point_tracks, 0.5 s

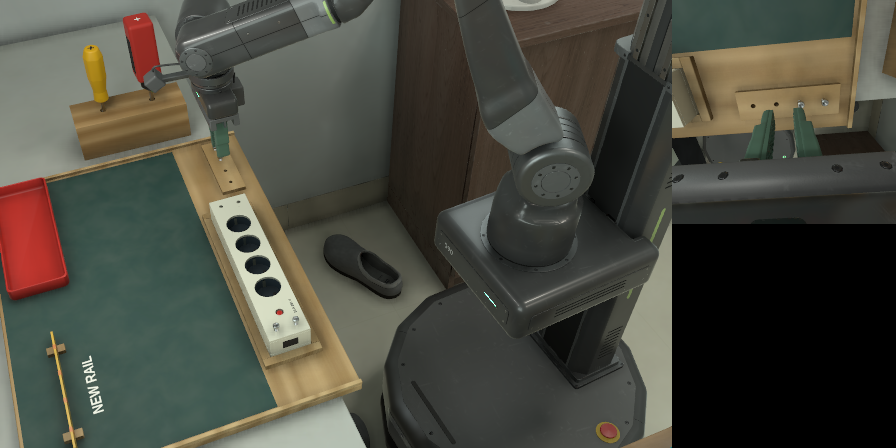R -190 -131 1316, 0 71 71, -38 -65 65, 19. Camera 910, 0 -71 -71
0: (211.4, 82.5, 1.231)
1: (222.6, 150.2, 1.303)
2: (215.8, 136.2, 1.328)

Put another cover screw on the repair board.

0: (229.4, 121.5, 1.123)
1: (240.6, 193.0, 1.195)
2: (232.8, 176.9, 1.221)
